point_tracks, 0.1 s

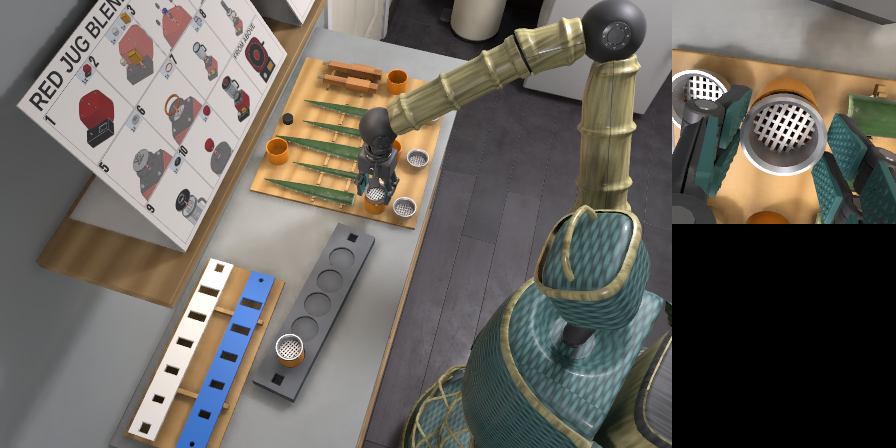R 100 -86 1545, 3 52 85, -91 -34 24, 56. Base. Camera 2223, 0 -52 -86
0: (376.6, 158.2, 1.443)
1: (389.9, 193.1, 1.536)
2: (361.2, 182.9, 1.555)
base: (0.000, 0.000, 0.000)

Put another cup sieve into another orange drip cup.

0: (376.4, 161.6, 1.455)
1: (388.6, 195.7, 1.548)
2: (362.0, 186.1, 1.566)
